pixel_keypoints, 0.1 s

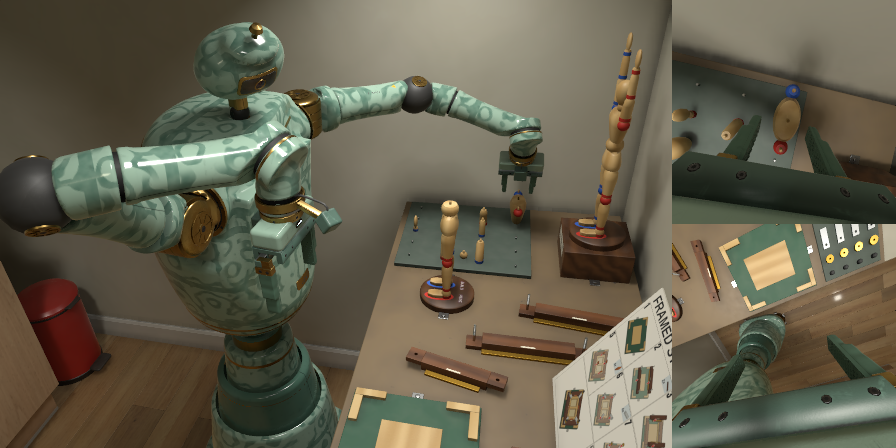R -65 84 888, 8 84 54, -39 53 -76, 110. L 501 -100 1617, 15 60 78, 97 8 -25, 60. Base. Camera 953, -7 -84 -54

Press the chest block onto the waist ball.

R446481500 L685403509696448509666445509 B500500500
